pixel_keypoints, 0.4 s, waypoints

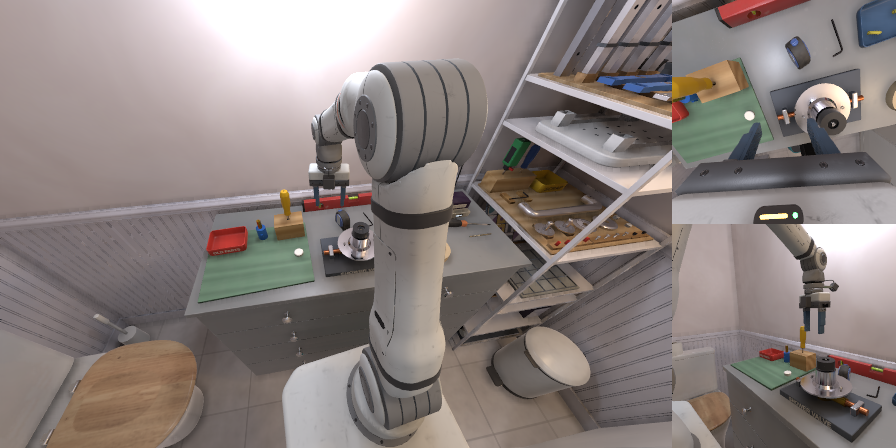R -19 -70 708, 0 71 71, 100 0 0, 65. Base. Camera 664, 0 -71 -70

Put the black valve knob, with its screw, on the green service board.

R527443496511493490538488503 B500500500
